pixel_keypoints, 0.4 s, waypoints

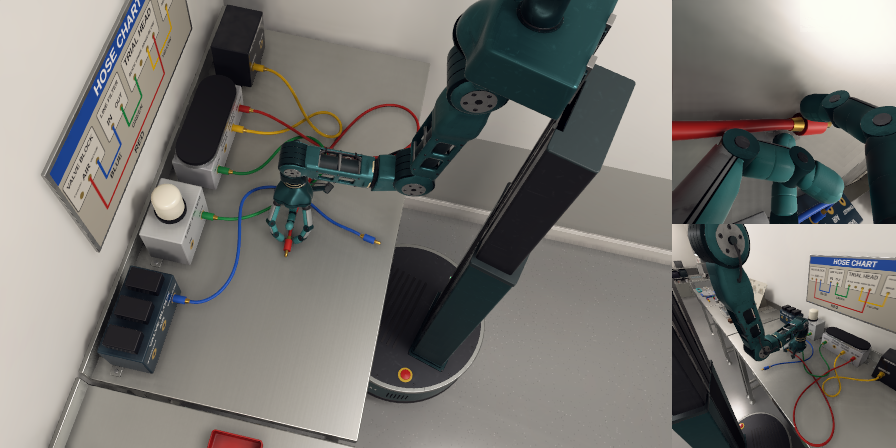R -114 26 1568, -12 87 48, -8 47 -88, 32, tips 0 29 107, 19 11 152, -19 11 152. Base. Camera 1440, 5 -43 -90

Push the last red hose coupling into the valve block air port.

R457449500454508498451521502t500500499i488493498m499500499 B500500500
